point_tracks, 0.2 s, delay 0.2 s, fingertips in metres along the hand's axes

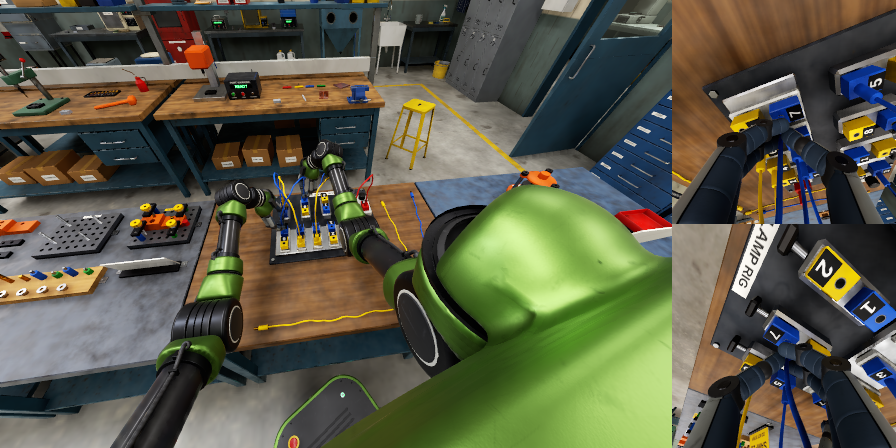R -134 -135 960, -26 72 65, 73 59 -36, 0, tips 0 -7 145, 12 2 146, -12 9 147. L -207 0 839, 28 60 75, 28 -80 54, 0, tips 0 6 145, 12 -3 146, -12 -10 147. Base. Head -38 48. Camera 734, 0 -66 -75
0: (309.0, 167.0, 0.883)
1: (302.1, 190.3, 0.964)
2: (305.2, 192.8, 0.957)
3 thumb: (0.000, -0.007, 0.145)
4 index: (0.012, 0.002, 0.146)
5 middle: (-0.012, 0.009, 0.147)
10: (263.1, 201.3, 0.750)
11: (280.9, 220.8, 0.845)
12: (278.7, 225.1, 0.834)
13 thumb: (0.000, 0.006, 0.145)
14 index: (0.012, -0.003, 0.146)
15 middle: (-0.012, -0.010, 0.147)
base: (0.000, 0.000, 0.000)
head: (-0.659, 0.845)

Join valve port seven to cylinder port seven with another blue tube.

0: (309.4, 173.3, 0.906)
1: (302.9, 195.7, 0.986)
2: (306.0, 198.2, 0.979)
3 thumb: (0.000, -0.001, 0.143)
4 index: (0.012, 0.001, 0.145)
5 middle: (-0.012, 0.002, 0.145)
10: (265.0, 207.7, 0.773)
11: (282.0, 226.3, 0.867)
12: (279.8, 230.5, 0.856)
13 thumb: (0.000, 0.000, 0.143)
14 index: (0.012, -0.001, 0.145)
15 middle: (-0.012, -0.003, 0.145)
head: (-0.657, 0.845)
